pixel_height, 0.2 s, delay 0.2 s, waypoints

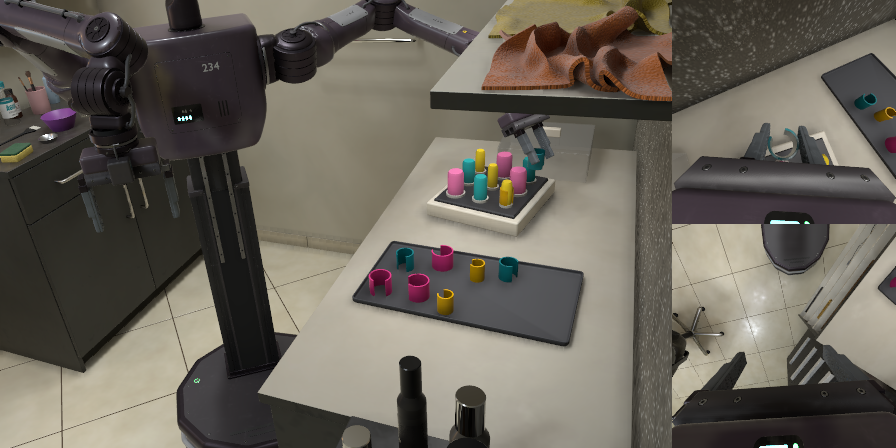R -363 453 875, 0 100 0, 97 0 25, 110. L 426 615 1332, 34 78 -52, -84 0 -54, 39. Base. Camera 780, -4 49 87, 100 9 0

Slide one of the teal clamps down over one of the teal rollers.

R136215328500500500500 L536147165500518500496 B500500500
